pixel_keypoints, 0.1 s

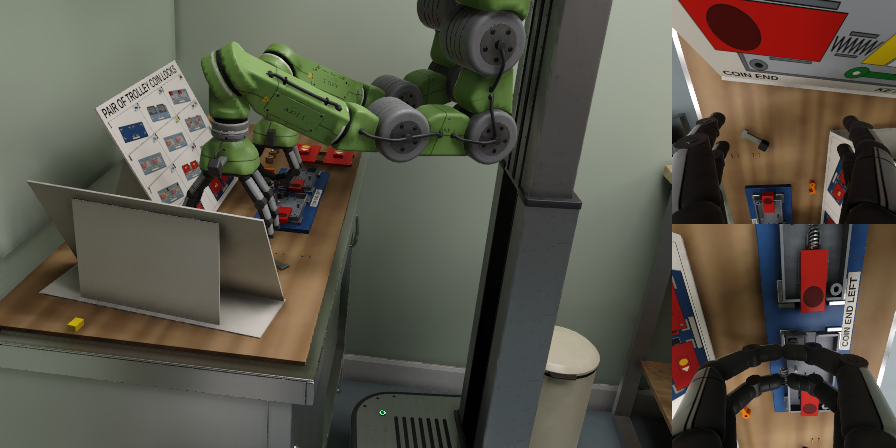R -132 -84 1545, -6 91 42, 99 11 -10, 0, tips 18 -8 130, 18 5 130, -18 10 131, -18 -10 132. L -180 -5 1221, -6 91 41, -98 -13 14, 126, tips 18 74 147, 18 -74 147, -18 -74 147, -18 74 147. Base. Camera 621, 6 -91 -41

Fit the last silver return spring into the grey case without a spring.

R451370484445450484454452485t500500500i500498499m500495498r500505498 L395394500 B500500500
